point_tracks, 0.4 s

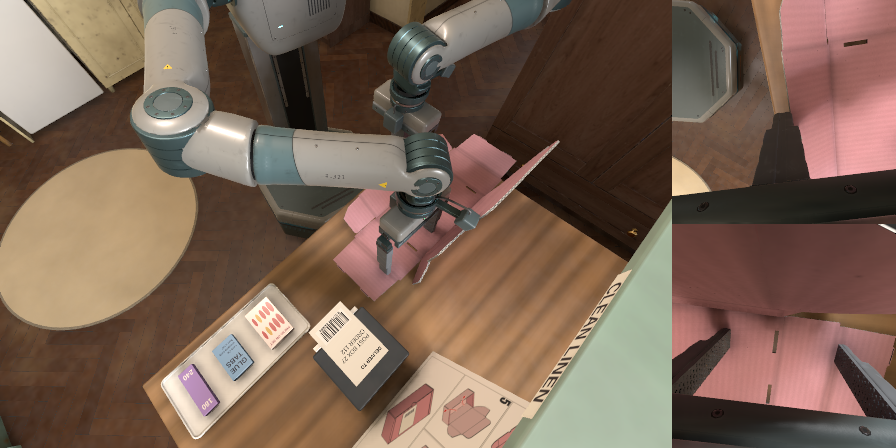R 151 47 657, 12 50 86, -74 62 -26, 126. L 141 -156 727, 6 43 90, 68 65 -35, 0. Base. Camera 633, -6 -44 -89
0: (412.6, 216.0, 0.554)
1: (429.9, 223.9, 0.676)
2: (382.6, 268.2, 0.638)
10: (402.8, 117.8, 0.619)
11: (398.8, 158.2, 0.724)
12: (392.4, 153.3, 0.731)
base: (0.000, 0.000, 0.000)

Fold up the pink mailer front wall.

0: (411.8, 217.2, 0.564)
1: (427.8, 224.6, 0.688)
2: (381.7, 268.8, 0.648)
10: (422.5, 114.9, 0.585)
11: (416.9, 159.1, 0.687)
12: (409.9, 154.2, 0.694)
